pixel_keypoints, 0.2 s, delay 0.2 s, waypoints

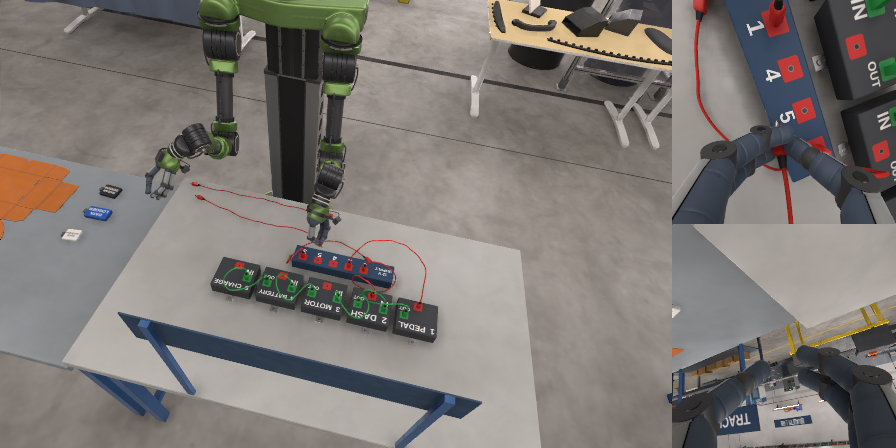R -606 -105 1293, -44 90 -1, 81 39 -43, 23, tips 0 -21 145, 12 19 147, -12 19 147. L -61 56 1365, -1 80 60, -58 49 -65, 0, tips 0 9 144, 12 0 143, -12 -14 147. Base. Camera 1203, 8 -63 -78

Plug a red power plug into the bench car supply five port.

R333403500t500500500i500500500m500500500 L493501460480537471483532471t500492497i500501499m500517493 B500500500
